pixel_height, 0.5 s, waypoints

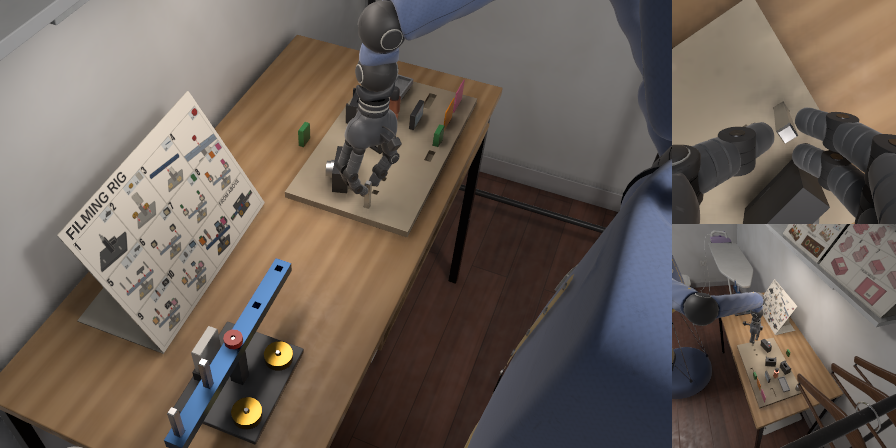R 68 1069 1115, -4 100 -8, -86 -7 -50, 15, tips 0 -19 177, 15 18 178, -15 18 178. Base. Camera 1156, 0 73 68, 100 0 0

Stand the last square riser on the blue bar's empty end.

R366179087499499500488t500504500i500496500m500490500 B500500500
